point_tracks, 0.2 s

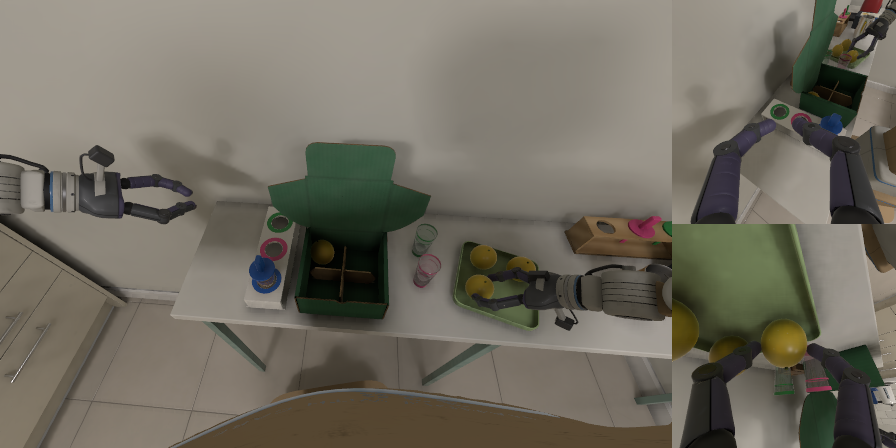R 331 139 647, -49 13 86, -72 49 -49, 53, tips 0 -35 146, 0 35 147. L -277 -46 539, 74 0 67, 46 72 -51, 18, tips 0 18 146, 0 -17 147. Base. Head -8 54. Camera 1516, 0 -59 -81
0: (545.8, 289.6, 0.544)
1: (493.0, 276.6, 0.665)
2: (477.4, 296.6, 0.629)
3: (0.000, -0.035, 0.146)
4: (0.000, 0.035, 0.147)
10: (100.6, 193.3, 0.458)
11: (186.3, 204.9, 0.529)
12: (182.1, 190.8, 0.549)
13: (0.000, 0.018, 0.146)
14: (0.000, -0.017, 0.147)
base: (0.000, 0.000, 0.000)
head: (-0.137, 0.942)

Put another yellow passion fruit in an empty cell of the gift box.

0: (544.8, 289.8, 0.545)
1: (490.3, 279.3, 0.662)
2: (478.7, 294.1, 0.635)
3: (0.000, -0.029, 0.146)
4: (0.000, 0.028, 0.146)
10: (100.7, 193.2, 0.459)
11: (186.4, 204.9, 0.529)
12: (182.2, 190.6, 0.549)
14: (0.000, -0.018, 0.147)
